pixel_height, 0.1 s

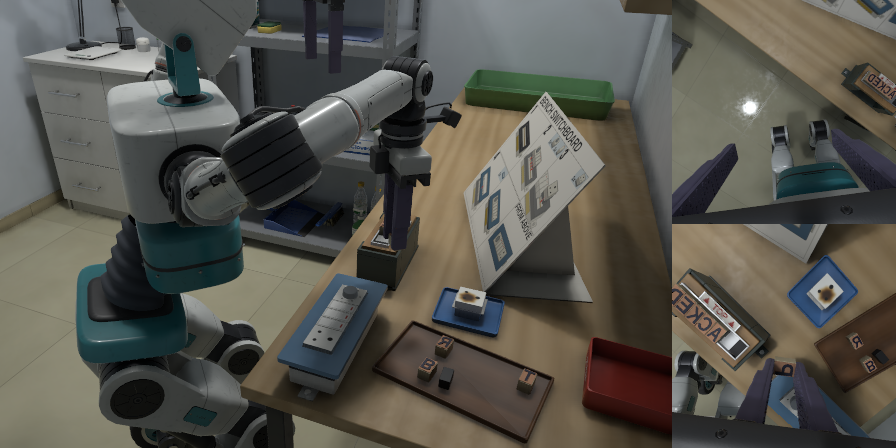R 101 457 776, 0 100 -1, 26 -1 -97, 27. L -27 255 1165, 0 100 0, 38 0 -93, 128. Base. Camera 595, 0 49 87, 100 -1 0

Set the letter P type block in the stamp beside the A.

R391229138501463500492 L321059340500500500500
